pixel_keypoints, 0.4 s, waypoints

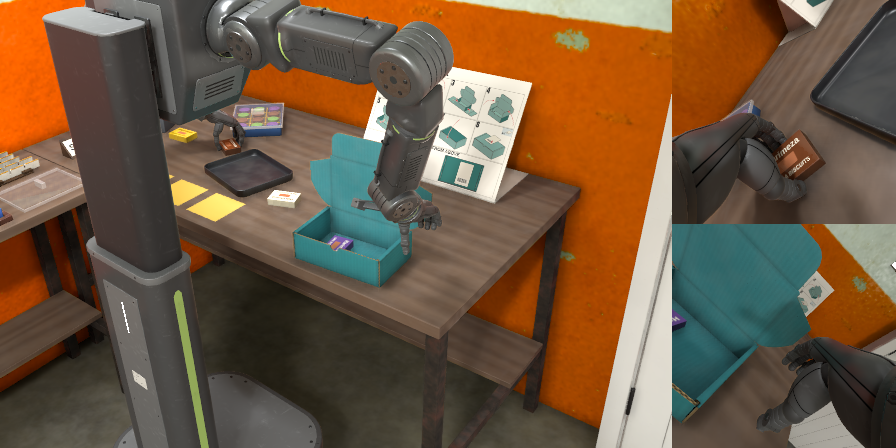R 157 24 1435, 12 77 63, 49 -60 63, 68, tips 12 -1 105, 17 80 105, 3 79 105, -11 80 102, -23 80 90. L -308 -229 2090, 3 86 51, -91 23 -33, 47, tips 13 -9 105, 18 -69 105, 3 -69 105, -11 -69 102, -23 -69 92. Base. Camera 879, -3 -86 -51

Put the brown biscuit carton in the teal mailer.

R574445500569536501585498499t500500500i500500500m500500500r500501500l500501500 L389323500385384501402379499t500498500i500503500m500503500r500506500l500507500 B500500500
